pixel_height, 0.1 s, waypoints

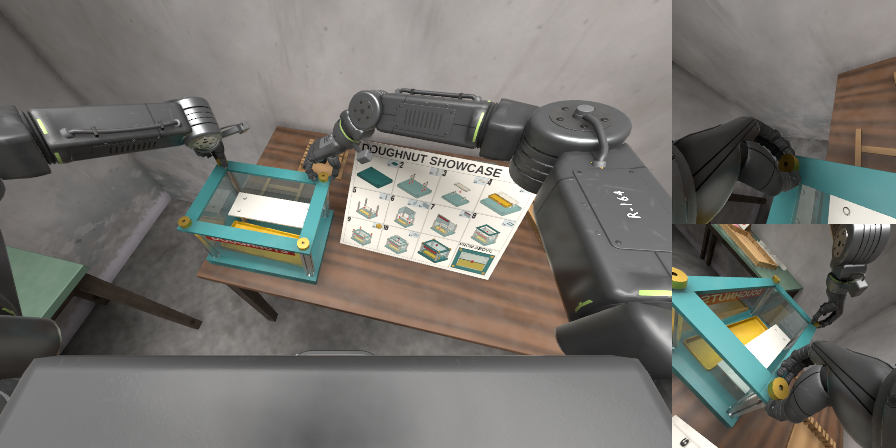R -31 465 423, 0 100 0, -100 0 7, 31, tips 12 17 105, 19 62 105, 5 61 105, -8 34 55, -18 33 50. L -294 466 477, 0 100 0, 56 0 -83, 18, tips 14 -23 104, 21 -53 106, 6 -54 105, -8 -33 53, -18 -33 48. Base. Head 0 58. Camera 671, 0 85 52, 100 0 0

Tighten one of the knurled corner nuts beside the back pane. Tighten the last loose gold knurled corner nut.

R322175206500501500499t499500499i500500500m500500500r500500499l500500500 L221159205500504500484t502472488i497518493m499514494r500500498l501500498 B500500500 E499498
